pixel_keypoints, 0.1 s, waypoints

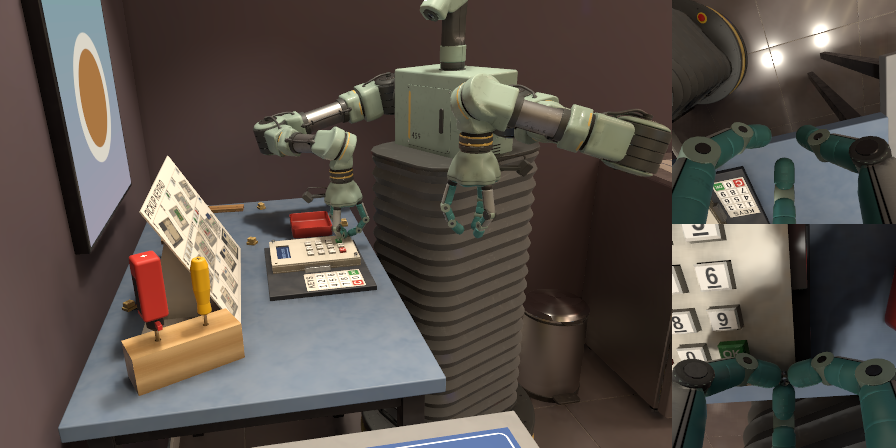R 27 30 1482, 8 93 36, 43 -36 83, 7, tips 0 -11 133, 11 6 132, -10 6 134. L 256 5 1089, 3 93 36, 41 31 -86, 25, tips 0 20 147, 18 -10 147, -18 -10 147. Base. Camera 1446, -4 -94 -35

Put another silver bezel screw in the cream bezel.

R506450500506520496512512504t500493500i505502500m494503500 L636411500639507502627498498t500500500i500500500m501500500 B500500500
